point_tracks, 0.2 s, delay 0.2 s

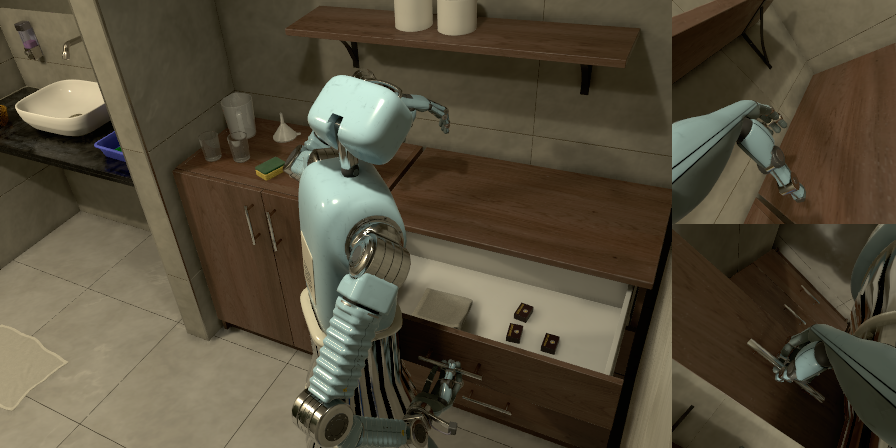R 293 357 1585, 30 -93 21, 39 33 86, 0, tips 16 83 124, 25 94 127, 7 96 127, -11 101 122, -28 98 106. L 258 -267 1854, 11 80 59, -96 25 -16, 108, tips 16 -23 126, 25 -155 127, 7 -155 127, -11 -156 122, -28 -156 103. Camera 1314, -11 -80 -60
0: (439.1, 413.0, 1.559)
1: (451.1, 364.9, 1.576)
2: (453.0, 366.0, 1.593)
3: (0.016, 0.083, 0.124)
4: (0.025, 0.094, 0.127)
5: (0.007, 0.096, 0.127)
6: (-0.011, 0.101, 0.122)
7: (-0.028, 0.098, 0.106)
10: (421.9, 94.4, 1.783)
11: (402.5, 136.9, 1.844)
12: (443.3, 127.1, 1.864)
13: (0.016, -0.023, 0.126)
14: (0.025, -0.155, 0.127)
15: (0.007, -0.155, 0.127)
16: (-0.011, -0.156, 0.122)
17: (-0.028, -0.156, 0.103)

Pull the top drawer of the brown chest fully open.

0: (439.1, 412.9, 1.560)
1: (451.1, 364.9, 1.576)
2: (453.0, 366.0, 1.594)
3: (0.017, 0.094, 0.119)
4: (0.023, 0.087, 0.123)
5: (0.006, 0.093, 0.125)
6: (-0.011, 0.097, 0.121)
7: (-0.027, 0.095, 0.106)
10: (421.6, 94.4, 1.783)
11: (402.2, 136.9, 1.844)
12: (443.0, 127.1, 1.864)
